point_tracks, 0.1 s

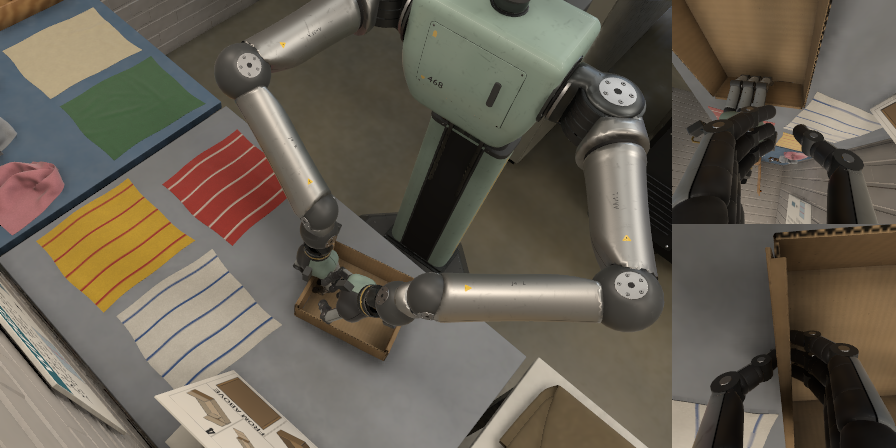R -49 130 1290, -6 51 86, 90 40 -17, 4, tips 0 -10 142, 23 11 145, 0 11 145, -23 11 145. L -13 151 1135, -51 6 86, -52 77 -37, 20, tips 0 20 145, 23 -18 146, 0 -18 146, -23 -18 146. Base. Camera 1202, 8 -50 -86
0: (316.2, 254.7, 1.187)
1: (310.0, 275.8, 1.292)
2: (318.9, 280.0, 1.288)
3: (0.000, -0.010, 0.142)
4: (0.023, 0.011, 0.145)
5: (0.000, 0.011, 0.145)
6: (-0.023, 0.011, 0.145)
10: (360.6, 298.7, 1.032)
11: (323.7, 303.4, 1.127)
12: (333.9, 287.6, 1.142)
13: (0.000, 0.020, 0.145)
14: (0.023, -0.018, 0.146)
15: (0.000, -0.018, 0.146)
16: (-0.023, -0.018, 0.146)
base: (0.000, 0.000, 0.000)

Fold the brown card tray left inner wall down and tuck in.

0: (316.2, 254.6, 1.187)
1: (309.6, 275.7, 1.292)
2: (319.3, 280.2, 1.288)
3: (0.000, -0.012, 0.143)
4: (0.023, 0.013, 0.145)
5: (0.000, 0.012, 0.145)
6: (-0.023, 0.012, 0.145)
10: (360.6, 298.7, 1.032)
11: (323.7, 303.4, 1.127)
12: (333.9, 287.7, 1.142)
13: (0.000, 0.019, 0.145)
15: (0.000, -0.019, 0.146)
